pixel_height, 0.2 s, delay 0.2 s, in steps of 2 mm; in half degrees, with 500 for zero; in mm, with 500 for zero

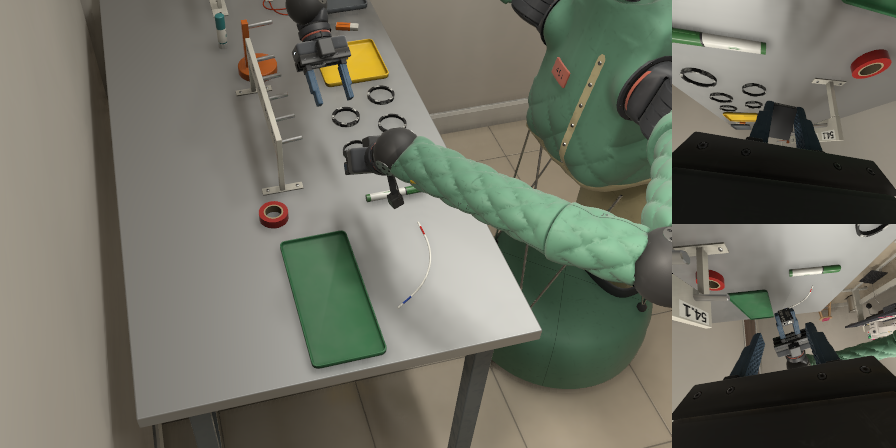R -13 1031 1328, 28 59 -76, 92 7 39, 58. L 35 1102 1192, -33 72 61, -94 -18 -29, 29. Camera 2021, -1 73 68, 100 1 0

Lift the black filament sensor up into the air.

R349121492500500500500 L357155469545495504473
